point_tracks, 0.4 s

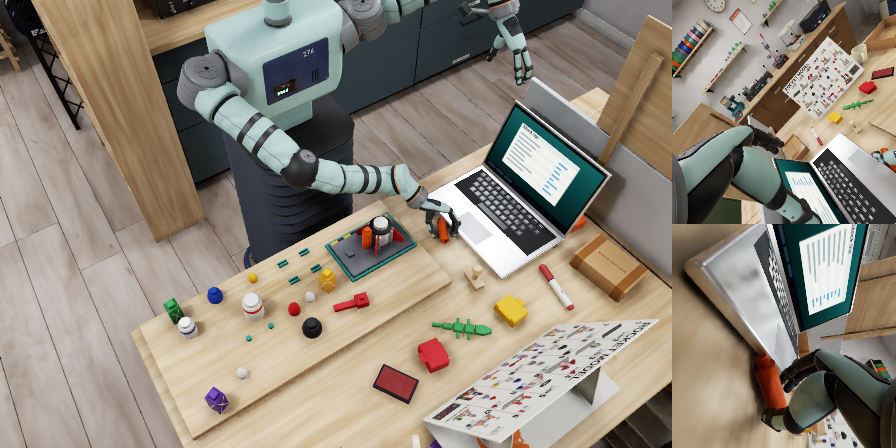R 291 25 1520, 21 91 35, 98 -17 -14, 32, tips 13 17 104, 18 62 105, 3 61 105. L 383 -350 1273, 2 60 80, -56 -66 50, 81, tips 13 10 103, 18 -89 104, 3 -90 105. Base. Camera 1254, -2 -60 -80
0: (436.0, 190.8, 1.478)
1: (433.0, 233.9, 1.524)
2: (452.2, 230.6, 1.516)
3: (0.013, 0.017, 0.104)
4: (0.018, 0.062, 0.105)
5: (0.003, 0.061, 0.105)
10: (516.9, 21.1, 1.177)
11: (488.6, 56.8, 1.298)
12: (520.3, 79.9, 1.248)
13: (0.013, 0.010, 0.103)
14: (0.018, -0.089, 0.104)
15: (0.003, -0.090, 0.105)
base: (0.000, 0.000, 0.000)

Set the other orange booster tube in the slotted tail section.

0: (435.7, 191.0, 1.479)
1: (434.8, 233.7, 1.523)
2: (449.8, 231.1, 1.518)
3: (0.013, 0.023, 0.104)
4: (0.018, 0.053, 0.105)
5: (0.003, 0.054, 0.105)
10: (516.8, 21.2, 1.177)
11: (488.6, 56.8, 1.298)
12: (520.3, 79.9, 1.248)
